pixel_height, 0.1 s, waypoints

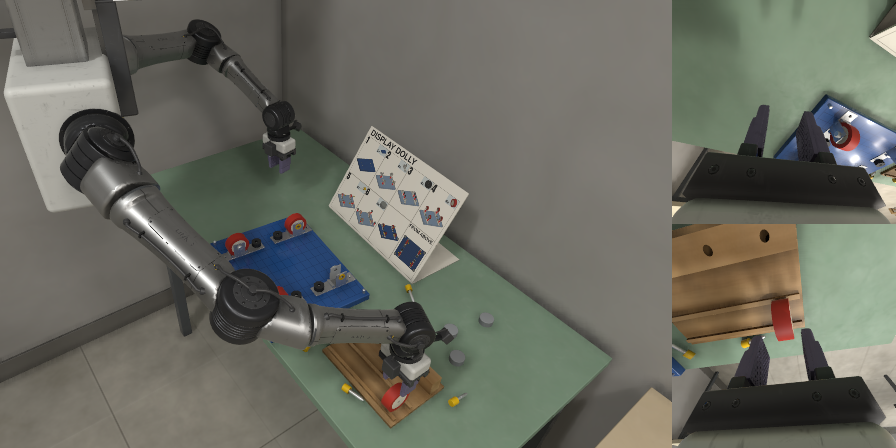R 189 943 635, 0 100 0, 61 0 -79, 42. L -128 903 1379, 0 100 0, 76 0 -65, 36. Base. Camera 1052, 4 63 77, 100 -6 0

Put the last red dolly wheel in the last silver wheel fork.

R397384090500500500500 L278164149500500500500 B500500500
